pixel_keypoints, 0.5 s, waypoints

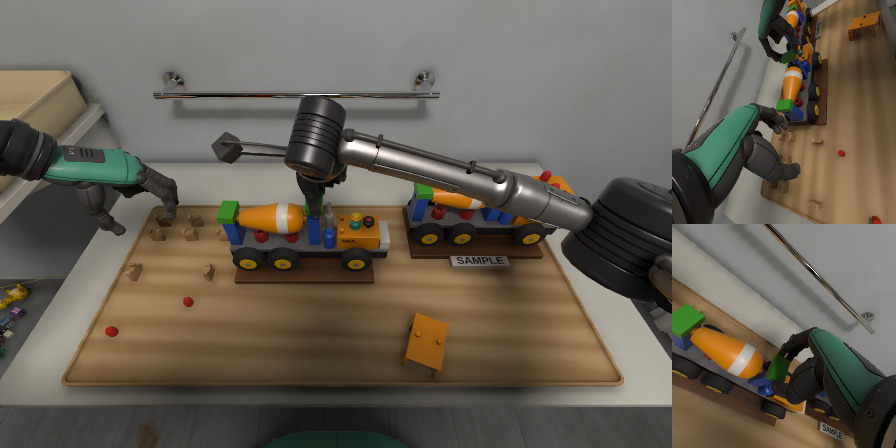R -35 -42 520, 0 64 77, 1 -77 64, 37, tips 14 21 124, 24 73 125, 6 73 125, -10 42 56, -22 42 51. L -300 -9 469, -1 64 77, -84 41 -35, 59, tips 15 -10 124, 23 -83 125, 6 -83 125, -10 -40 66, -21 -40 59. Base. Head 0 43. Camera 1293, 0 -64 -77

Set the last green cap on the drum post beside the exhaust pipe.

R474379509478480518480454499t503530491i498484496m499485495r500499501l500500500 L262396499283504501333476497t500499500i500500500m500500500r500500499l500500500 B500500500 E500500
